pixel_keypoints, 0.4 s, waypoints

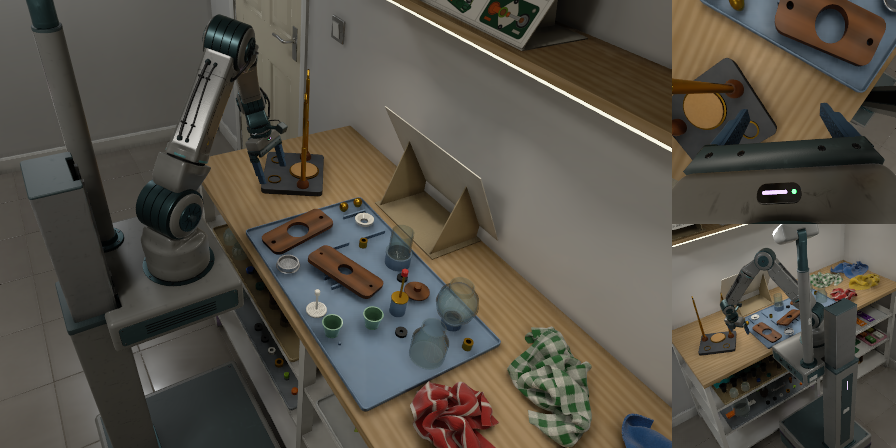R -193 -161 1619, 21 84 51, -45 54 -71, 102. Base. Camera 1024, 7 -78 -63

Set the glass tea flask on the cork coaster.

R448392439473435436449464435 B500500500
